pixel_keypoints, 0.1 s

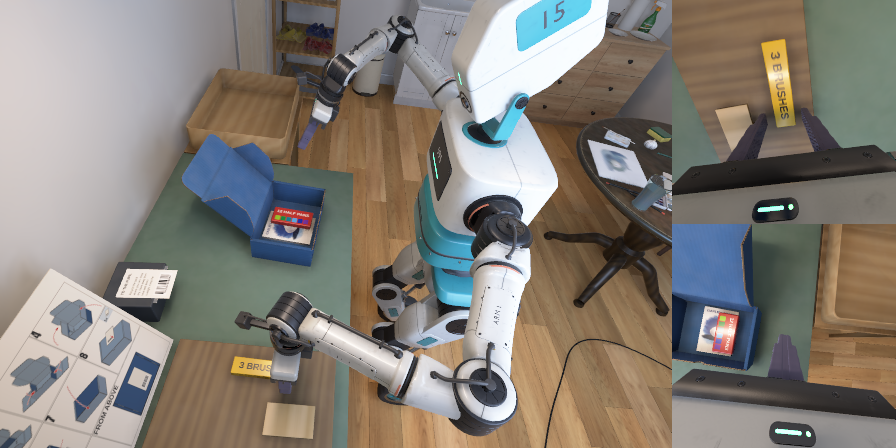R -101 -242 1082, -45 57 69, 9 -74 67, 0. L -103 318 773, -11 66 75, 8 -74 66, 64. Base. Camera 826, 11 -66 -74

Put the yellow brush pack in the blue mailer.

R482333500 L453675468
